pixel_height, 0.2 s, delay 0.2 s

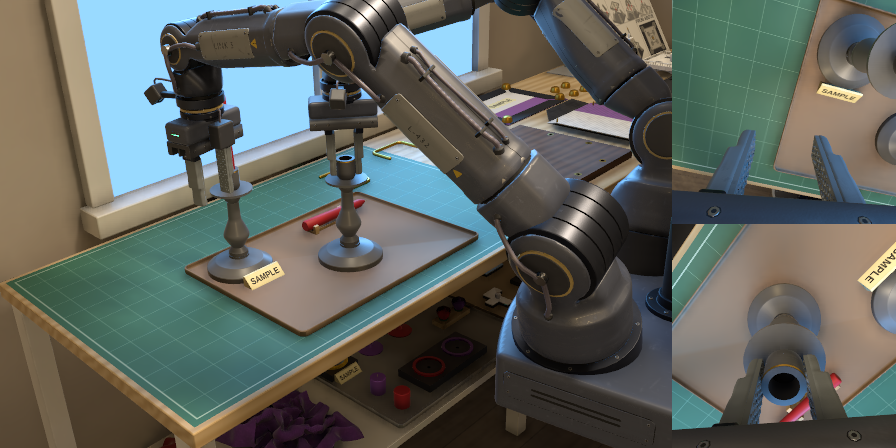R -10 492 1267, 0 100 0, -100 0 -2, 31. L -211 462 1117, 1 100 0, 59 -1 80, 46. Base. Camera 668, -2 43 90, 100 5 0

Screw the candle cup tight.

R345167175500602500490 L212190206
